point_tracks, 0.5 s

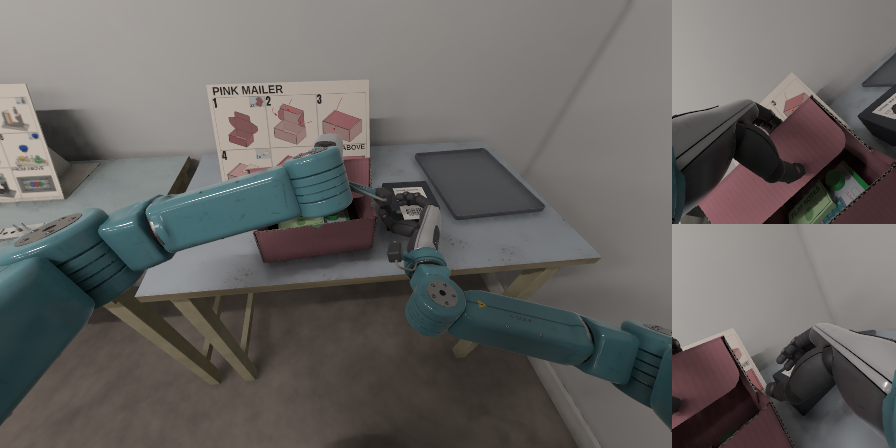R 118 -36 531, -50 -41 76, 78 -60 18, 32, tips 15 22 124, 21 69 125, 4 69 125. L -9 -97 518, -1 27 96, 3 96 -27, 52, tips 15 -14 124, 21 -82 125, 4 -81 125. Base. Head -6 46. Camera 491, 0 -70 -72
0: (440.1, 230.8, 0.439)
1: (383.2, 213.0, 0.526)
2: (402.0, 197.9, 0.535)
3: (0.015, 0.022, 0.124)
4: (0.021, 0.069, 0.125)
5: (0.004, 0.069, 0.125)
10: (329.7, 139.4, 0.402)
11: (330.9, 191.2, 0.508)
12: (330.0, 158.3, 0.528)
13: (0.015, -0.014, 0.124)
14: (0.021, -0.082, 0.125)
15: (0.004, -0.081, 0.125)
base: (0.000, 0.000, 0.000)
head: (-0.101, 0.799)

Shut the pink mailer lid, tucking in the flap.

0: (451.3, 234.4, 0.431)
1: (398.6, 221.9, 0.535)
2: (413.7, 202.4, 0.533)
3: (0.015, 0.023, 0.125)
4: (0.021, 0.069, 0.126)
10: (333.4, 183.6, 0.410)
11: (333.1, 214.9, 0.526)
12: (332.1, 180.0, 0.532)
14: (0.021, -0.080, 0.125)
